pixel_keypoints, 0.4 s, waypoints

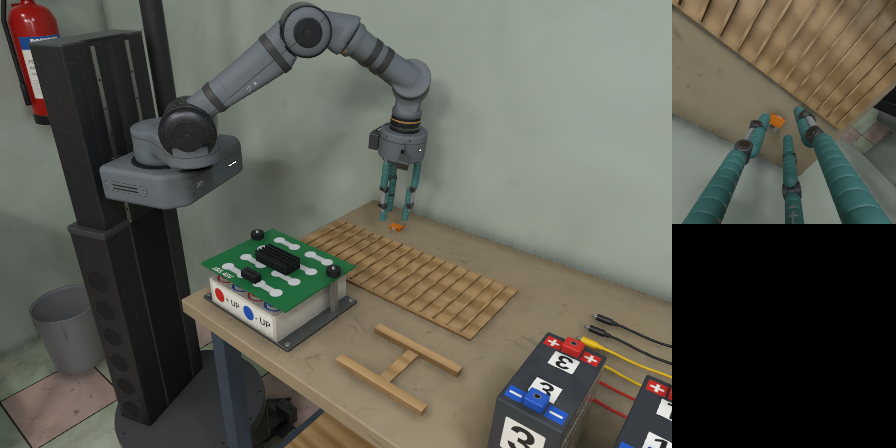R 131 -29 1168, -7 87 49, -78 26 -57, 44. Base. Camera 563, 0 -89 -46

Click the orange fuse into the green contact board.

R558414505562480506548494498 B500500500
